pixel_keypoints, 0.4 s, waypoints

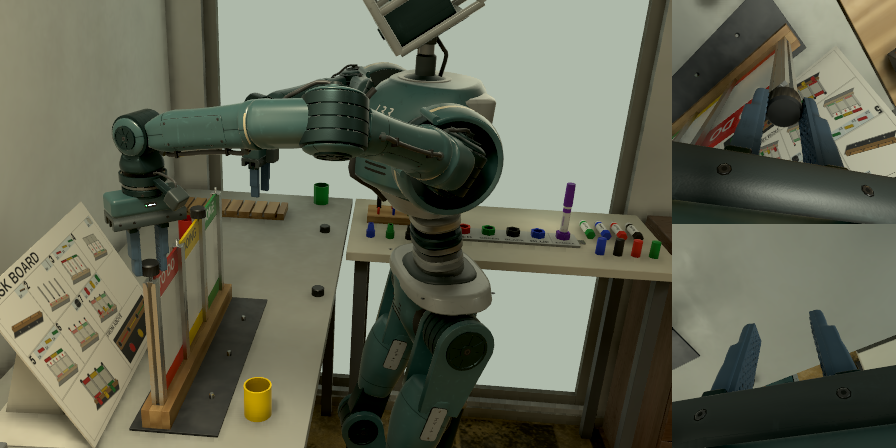R -191 -88 1753, -4 93 38, 34 -34 88, 44. L -288 63 1077, -4 93 38, -83 18 -52, 28. Base. Camera 763, 3 -93 -37

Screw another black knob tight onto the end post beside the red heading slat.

L310459505308570510322565497 B500500500
